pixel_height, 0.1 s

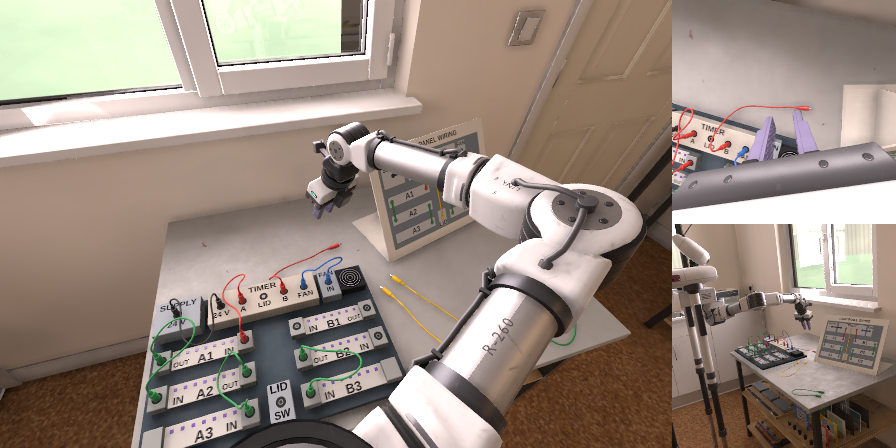R -31 483 556, -25 93 26, 72 1 69, 26. Base. Camera 656, 0 69 72, 100 0 0

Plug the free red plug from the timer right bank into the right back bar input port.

R327211147498501497500
